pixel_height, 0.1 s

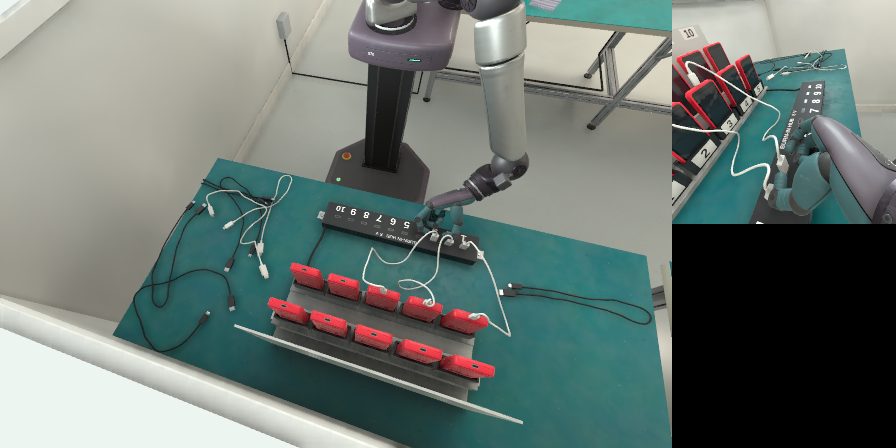R 202 704 314, -23 66 -72, -95 0 31, 16, tips 17 24 106, 17 67 108, 7 43 73, -10 41 63, -21 39 57. Base. Camera 754, -5 89 45, 100 6 0

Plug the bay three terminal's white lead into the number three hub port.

R435235063498509501499t501499500i500500500m500500500r500500501l500500502 B500500500
